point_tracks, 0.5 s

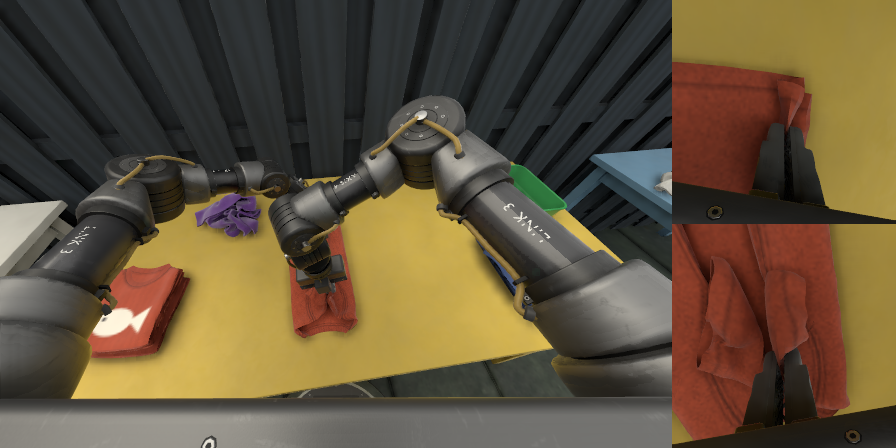R -16 171 599, 19 61 77, 97 -23 -5, 4. L -26 -27 788, 47 30 83, 87 -30 -38, 3. Base. Camera 1418, 0 -65 -76
0: (317.9, 266.3, 0.507)
1: (324.7, 288.0, 0.600)
2: (333.3, 286.1, 0.599)
10: (308.2, 202.8, 0.688)
11: (330.3, 214.4, 0.784)
12: (324.8, 216.5, 0.792)
base: (0.000, 0.000, 0.000)

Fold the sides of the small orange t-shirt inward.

0: (315.8, 267.9, 0.512)
1: (324.1, 289.1, 0.604)
2: (331.4, 287.5, 0.603)
10: (306.7, 203.8, 0.692)
11: (329.4, 215.1, 0.787)
12: (324.6, 217.0, 0.795)
